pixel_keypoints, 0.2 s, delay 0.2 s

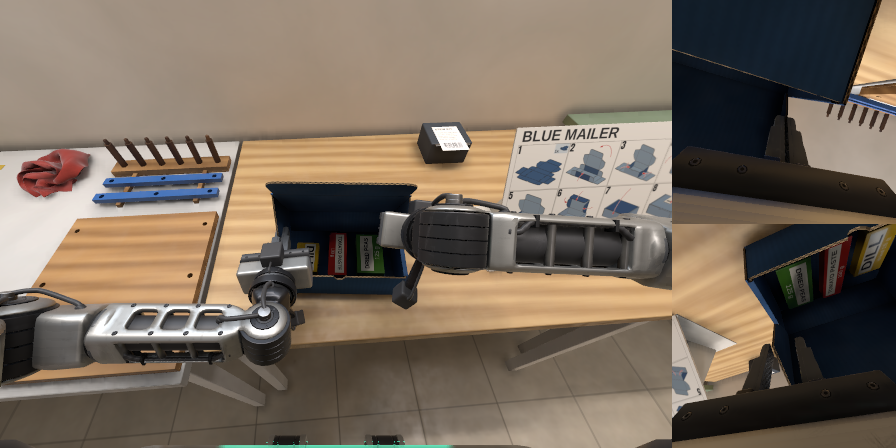R 120 12 476, 3 -1 100, -99 -13 2, 30. L -102 21 519, -6 -57 82, -99 10 0, 2. Base. Head 0 52. Camera 542, 0 -62 -79

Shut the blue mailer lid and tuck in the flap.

R630491392607497424577500417 L439584501441516502450515502
